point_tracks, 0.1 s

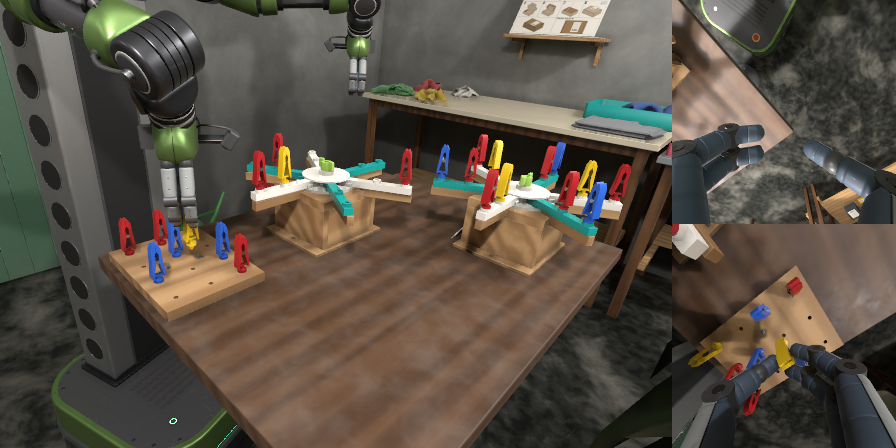R -225 -14 618, -5 90 42, 25 42 -87, 6, tips 0 -12 145, 12 15 147, -12 7 146. L 50 -341 1087, -5 90 42, -1 -42 91, 37, tips 0 28 130, 12 -27 131, -12 -26 131. Base. Camera 354, 5 -91 -42
0: (174.6, 133.1, 0.568)
1: (184.5, 209.9, 0.630)
2: (183.4, 216.8, 0.607)
3: (0.000, -0.012, 0.145)
4: (0.012, 0.015, 0.147)
5: (-0.012, 0.007, 0.146)
10: (357.4, 43.2, 1.037)
11: (353.5, 91.5, 1.113)
12: (354.6, 94.5, 1.061)
13: (0.000, 0.028, 0.130)
14: (0.012, -0.027, 0.131)
15: (-0.012, -0.026, 0.131)
base: (0.000, 0.000, 0.000)

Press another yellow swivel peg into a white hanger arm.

0: (190.8, 84.1, 0.556)
1: (200.2, 168.2, 0.615)
2: (198.4, 172.3, 0.597)
3: (0.000, -0.007, 0.143)
4: (0.012, 0.010, 0.145)
5: (-0.012, 0.004, 0.145)
10: (357.3, 43.1, 1.037)
11: (353.4, 91.4, 1.114)
12: (354.5, 94.5, 1.061)
